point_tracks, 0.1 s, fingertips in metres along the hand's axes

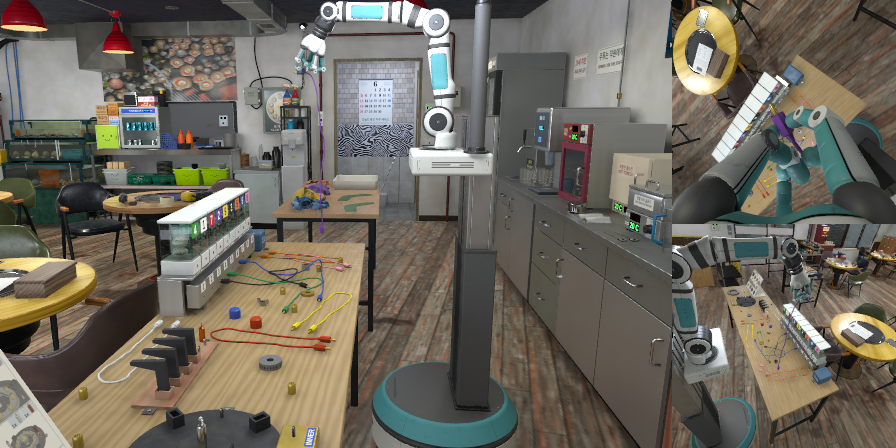R -138 -614 2091, -46 80 39, 78 57 -24, 39, tips 0 28 100, 14 -2 144, 16 22 108, -16 22 109, -13 -2 143. Base. Camera 1418, -1 -98 -21
0: (314.0, 42.6, 2.044)
1: (295.1, 66.8, 2.098)
2: (306.4, 74.1, 2.084)
3 thumb: (0.000, 0.028, 0.100)
4 index: (0.014, -0.002, 0.144)
5 middle: (0.016, 0.022, 0.108)
6 ring: (-0.016, 0.022, 0.109)
7 little: (-0.013, -0.002, 0.143)
base: (0.000, 0.000, 0.000)

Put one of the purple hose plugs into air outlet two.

0: (314.0, 42.6, 2.044)
1: (295.2, 66.8, 2.098)
2: (306.4, 74.1, 2.084)
3 thumb: (0.000, 0.028, 0.099)
4 index: (-0.002, 0.000, 0.135)
7 little: (0.002, -0.001, 0.134)
